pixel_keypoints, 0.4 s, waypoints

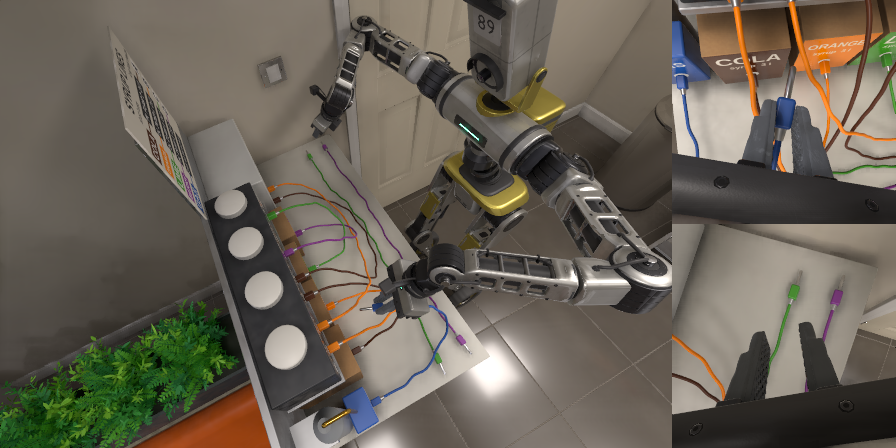R -61 -328 1117, -34 22 92, 55 -75 38, 27. L 102 184 716, -46 53 71, -11 -83 55, 15. Base. Camera 1821, -12 -51 -85

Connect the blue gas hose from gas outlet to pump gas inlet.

R493333500 L557646459526678443531692454 B500500500
